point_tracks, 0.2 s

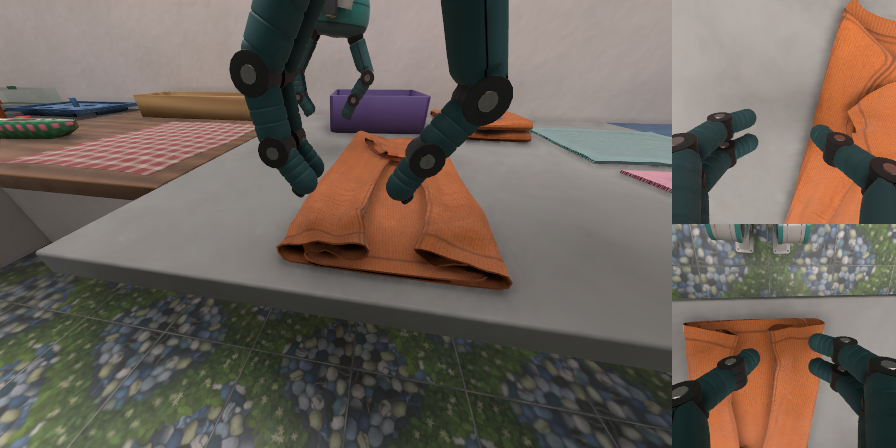R 12 -33 134, -10 82 57, -99 -16 5, 40, tips 0 -29 146, 12 28 147, -12 28 146. L -12 -186 355, -10 81 57, 99 15 -5, 44, tips 0 31 145, 12 -31 147, -12 -30 147. Base. Head 11 34. Camera 117, 0 -83 -56
0: (415.8, -221.8, 0.066)
1: (404.8, 175.5, 0.132)
2: (305.0, 160.7, 0.136)
3: (0.000, -0.029, 0.146)
4: (0.012, 0.028, 0.147)
5: (-0.012, 0.028, 0.146)
10: (334.7, 0.6, 0.286)
11: (347.5, 107.9, 0.353)
12: (307.6, 102.8, 0.356)
13: (0.000, 0.031, 0.145)
14: (0.012, -0.031, 0.147)
15: (-0.012, -0.030, 0.147)
base: (0.000, 0.000, 0.000)
head: (0.200, 0.600)

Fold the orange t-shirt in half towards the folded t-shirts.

0: (445.6, -223.9, 0.066)
1: (416.0, 173.2, 0.134)
2: (325.3, 163.3, 0.133)
3: (0.000, -0.027, 0.146)
4: (0.012, 0.025, 0.147)
5: (-0.012, 0.026, 0.146)
10: (332.6, -5.5, 0.274)
11: (344.3, 106.1, 0.343)
12: (308.2, 102.3, 0.342)
13: (0.000, 0.026, 0.145)
14: (0.012, -0.026, 0.147)
15: (-0.012, -0.024, 0.146)
head: (0.198, 0.600)
